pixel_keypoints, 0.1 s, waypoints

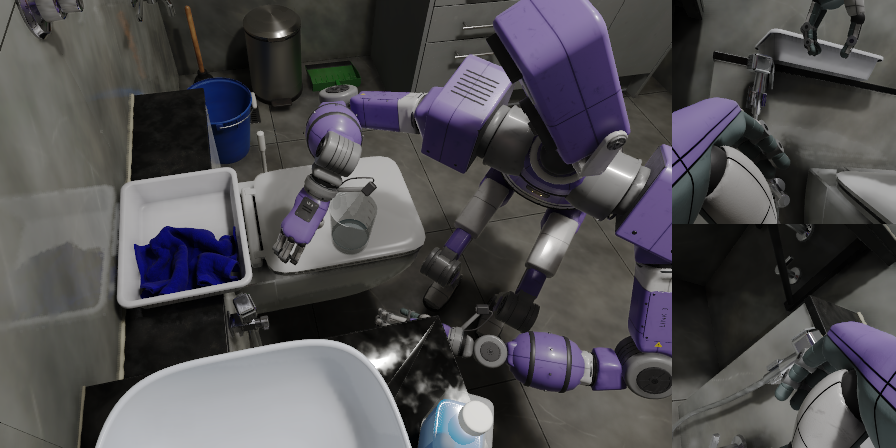R -74 51 951, -20 52 83, -49 68 -54, 42, tips 15 18 124, 21 75 126, 4 75 125, -13 76 122. L 134 207 1063, -56 -23 79, 81 4 59, 58, tips 15 -10 125, 21 -84 125, 4 -84 126, -12 -84 122. Camera 1466, 4 -58 -81

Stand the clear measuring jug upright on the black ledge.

R476440543478480536465513530t500500500i500500500r500500500 L593664500569629502542633498t500500499i500501500m500500500r500501500
